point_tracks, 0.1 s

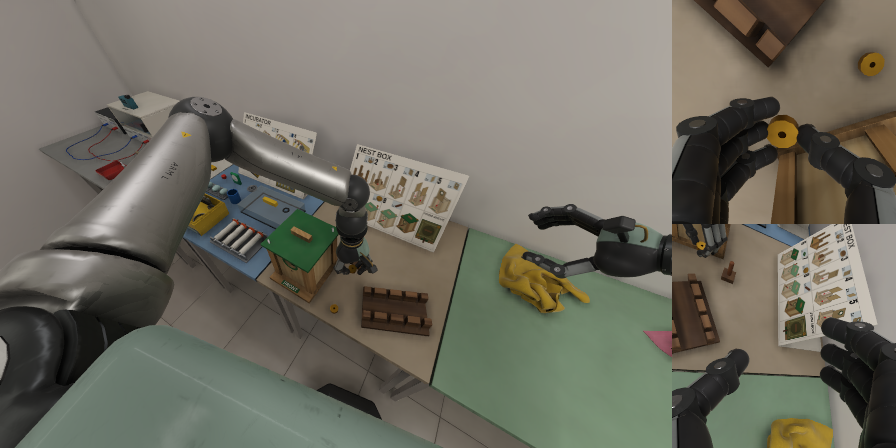R 410 31 463, -47 -9 88, 40 -91 12, 59, tips 0 -39 145, 23 38 147, 0 38 147, -23 38 147. L 50 136 711, 6 64 77, -86 42 -28, 20, tips 0 19 144, 23 -13 145, 0 -19 147, -23 -12 145. Base. Head 20 48. Camera 731, 0 -66 -75
0: (632.7, 249.3, 0.358)
1: (531.4, 256.4, 0.458)
2: (542.7, 220.4, 0.468)
3: (0.000, -0.039, 0.145)
4: (0.023, 0.038, 0.147)
5: (0.000, 0.038, 0.147)
6: (-0.023, 0.038, 0.147)
10: (351.0, 245.1, 0.619)
11: (345.7, 269.9, 0.706)
12: (356.6, 263.7, 0.717)
13: (0.000, 0.019, 0.144)
14: (0.023, -0.013, 0.145)
15: (0.000, -0.019, 0.147)
16: (-0.023, -0.012, 0.145)
base: (0.000, 0.000, 0.000)
head: (0.342, 0.842)

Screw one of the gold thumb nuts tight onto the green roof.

0: (591.9, 251.6, 0.376)
1: (502.7, 265.2, 0.475)
2: (513.1, 218.5, 0.484)
3: (0.000, -0.052, 0.145)
4: (0.023, 0.050, 0.147)
5: (0.000, 0.050, 0.147)
6: (-0.023, 0.050, 0.147)
10: (348.5, 230.0, 0.592)
11: (345.5, 257.0, 0.680)
12: (352.0, 252.4, 0.689)
13: (0.000, 0.013, 0.141)
14: (0.023, -0.012, 0.145)
15: (0.000, -0.010, 0.144)
